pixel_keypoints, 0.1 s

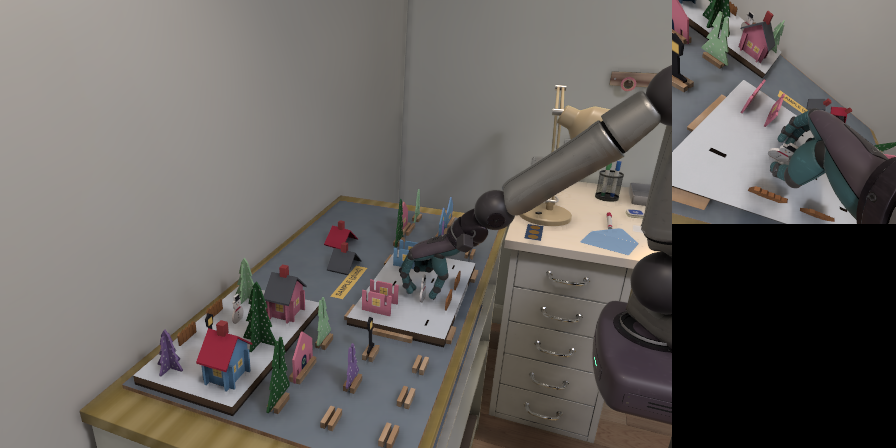R 181 140 1147, -8 91 40, -90 -24 37, 31, tips 15 21 124, 22 69 124, 4 67 125, -10 41 60, -22 40 54. Base. Camera 631, 0 -92 -39

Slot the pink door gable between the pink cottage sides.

R593501489594583490574574488t500503501i501502501m501503501r500499505l500499504
